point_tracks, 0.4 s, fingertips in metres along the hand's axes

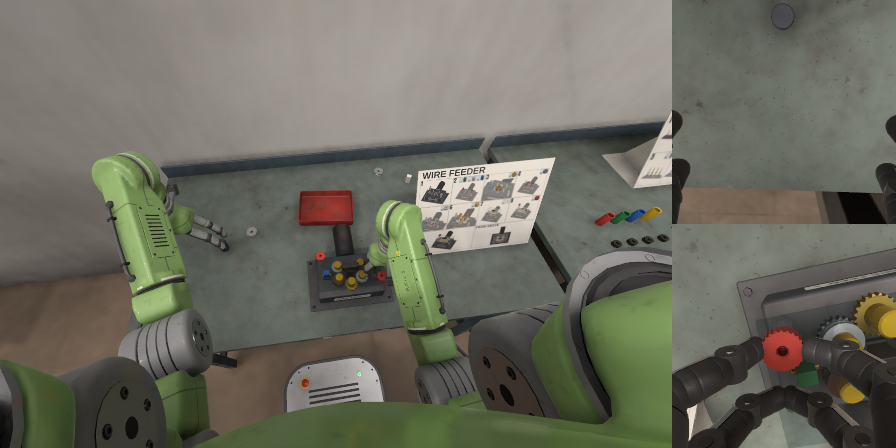R 129 129 748, 0 53 85, -100 -4 3, 19, tips 19 -18 146, 18 17 145, -18 4 145, -18 -5 145. L -369 50 683, 0 53 85, 99 -12 7, 126, tips 18 74 147, 18 -74 147, -18 -74 147, -18 74 147. Base. Head -8 58. Camera 830, 0 -53 -85
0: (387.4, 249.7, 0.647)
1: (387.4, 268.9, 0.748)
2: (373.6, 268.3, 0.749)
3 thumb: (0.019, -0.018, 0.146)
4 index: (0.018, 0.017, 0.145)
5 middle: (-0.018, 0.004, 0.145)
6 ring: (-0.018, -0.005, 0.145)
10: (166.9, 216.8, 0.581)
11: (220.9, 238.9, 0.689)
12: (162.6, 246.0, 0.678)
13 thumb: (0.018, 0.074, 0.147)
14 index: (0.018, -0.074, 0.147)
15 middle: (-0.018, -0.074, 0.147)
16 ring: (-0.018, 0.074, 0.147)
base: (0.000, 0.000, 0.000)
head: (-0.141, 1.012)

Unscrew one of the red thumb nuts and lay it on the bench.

0: (383.3, 250.5, 0.646)
1: (380.0, 267.1, 0.751)
2: (373.1, 271.2, 0.744)
3 thumb: (0.018, 0.016, 0.125)
4 index: (0.018, -0.029, 0.114)
5 middle: (-0.018, -0.038, 0.107)
6 ring: (-0.018, 0.038, 0.109)
10: (166.7, 216.8, 0.582)
11: (220.8, 238.8, 0.689)
12: (162.6, 245.9, 0.678)
head: (-0.143, 1.009)
